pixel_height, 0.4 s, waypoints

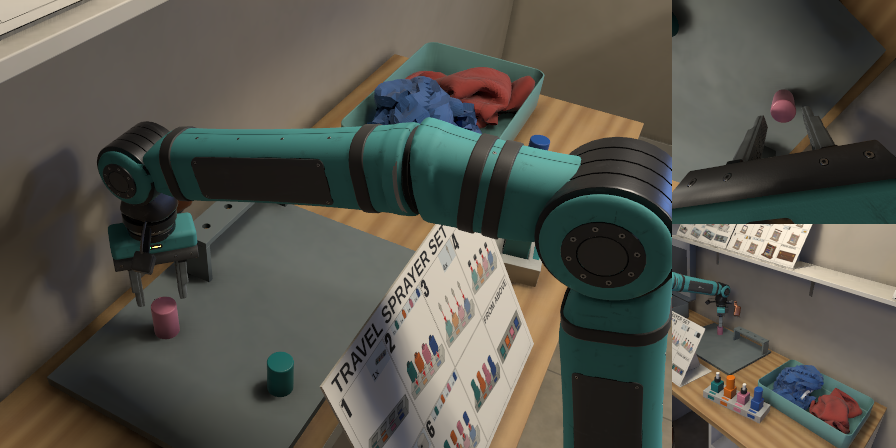R -216 730 725, 0 100 0, -95 0 -32, 49. Base. Camera 824, 3 63 78, 100 -5 0

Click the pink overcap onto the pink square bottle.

R163310057 B500500500
